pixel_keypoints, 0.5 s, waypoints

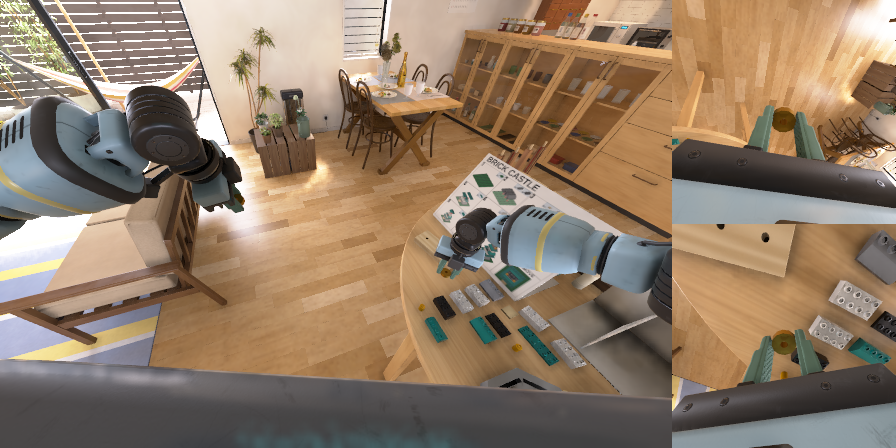R 339 147 692, 0 69 73, 86 37 -35, 29. L -214 -51 480, 2 34 94, -31 -89 33, 27. Base. Head 3 45. Camera 670, 0 -70 -71

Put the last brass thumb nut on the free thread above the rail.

R634504312610540349617542366 L368416502399457492400469511 B500500500 E500499
